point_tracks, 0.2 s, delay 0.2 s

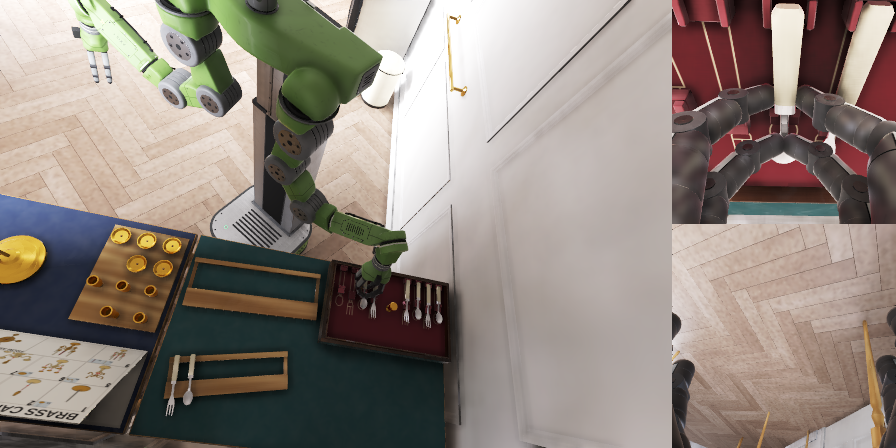R -823 -569 1096, -49 25 84, 27 95 -13, 126, tips 18 -74 147, 18 74 147, -18 74 147, -18 -74 147. L 100 226 1077, -25 69 68, 97 22 14, 9, tips 18 13 146, 18 -12 147, -18 -6 146, -18 6 146. Base. Camera 1100, 22 -42 -88
0: (92.7, 33.4, 0.995)
1: (94.5, 40.9, 1.105)
2: (102.0, 78.2, 1.087)
3: (0.018, -0.074, 0.147)
4: (0.018, 0.074, 0.147)
5: (-0.018, 0.074, 0.147)
6: (-0.018, -0.074, 0.147)
10: (376.3, 268.6, 0.995)
11: (368.3, 290.0, 1.079)
12: (360.2, 288.4, 1.075)
13: (0.018, 0.013, 0.146)
14: (0.018, -0.012, 0.147)
15: (-0.018, -0.006, 0.146)
16: (-0.018, 0.006, 0.146)
base: (0.000, 0.000, 0.000)

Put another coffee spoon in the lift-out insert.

0: (92.7, 33.3, 0.995)
1: (94.5, 40.9, 1.105)
2: (102.0, 78.2, 1.086)
10: (375.9, 269.0, 0.999)
11: (366.7, 290.1, 1.082)
12: (361.1, 289.0, 1.079)
13: (0.018, 0.010, 0.145)
14: (0.018, -0.008, 0.146)
15: (-0.018, -0.003, 0.145)
16: (-0.018, 0.003, 0.145)
